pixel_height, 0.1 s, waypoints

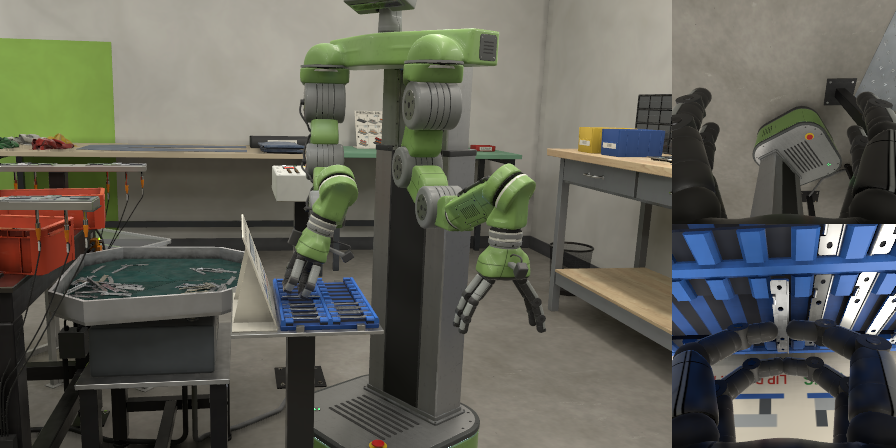R -84 410 1347, -36 93 -4, 13 1 -99, 6, tips 18 -12 131, 18 10 131, -18 5 130, -18 -7 130. L 315 400 1162, 0 100 0, -99 0 -10, 126, tips 18 74 147, 18 -74 147, -18 -74 147, -18 74 147. Base. Camera 514, 0 18 98, 100 -2 0

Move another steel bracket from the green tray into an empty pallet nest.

R291297098499500500494t500506496i500492496m500493496r500507496 L498322114501501500500
